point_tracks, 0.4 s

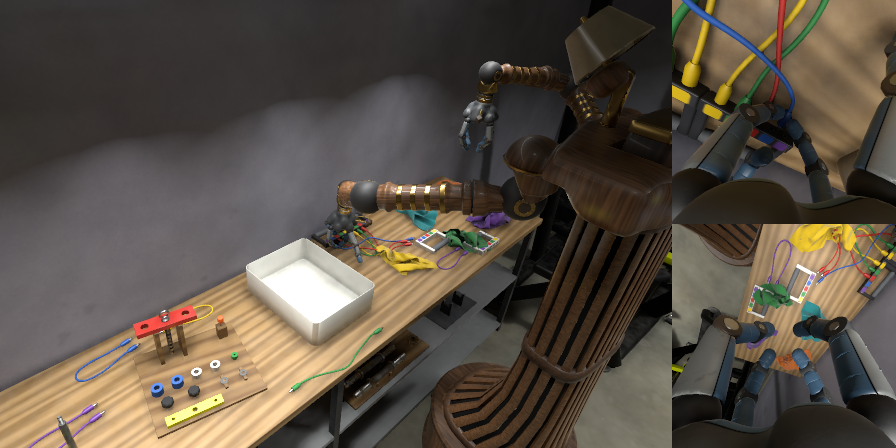R 546 -311 1795, -5 84 55, -41 -52 75, 44, tips 0 -32 178, 31 0 179, 0 31 178, -32 0 179. L 10 89 1986, -13 80 58, 59 53 -61, 163, tips 0 148 155, 14 2 179, 0 -34 132, -17 1 178. Base. Camera 1170, 5 -84 -54
0: (479.5, 115.4, 1.730)
1: (477.8, 147.8, 1.771)
2: (467.6, 141.6, 1.819)
3: (0.000, -0.032, 0.178)
4: (0.031, 0.000, 0.179)
5: (0.000, 0.031, 0.178)
6: (-0.032, 0.000, 0.179)
10: (341.0, 221.1, 1.916)
11: (350.1, 255.1, 1.931)
12: (325.3, 231.9, 2.042)
13: (0.000, 0.148, 0.155)
14: (0.014, 0.002, 0.179)
15: (0.000, -0.034, 0.132)
16: (-0.017, 0.001, 0.178)
base: (0.000, 0.000, 0.000)

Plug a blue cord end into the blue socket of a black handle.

0: (479.2, 115.4, 1.729)
1: (477.6, 147.8, 1.771)
2: (467.4, 141.6, 1.819)
10: (340.8, 221.4, 1.917)
11: (349.8, 255.4, 1.931)
12: (325.1, 232.2, 2.042)
13: (0.000, 0.148, 0.154)
14: (0.023, -0.002, 0.179)
16: (-0.023, -0.003, 0.179)
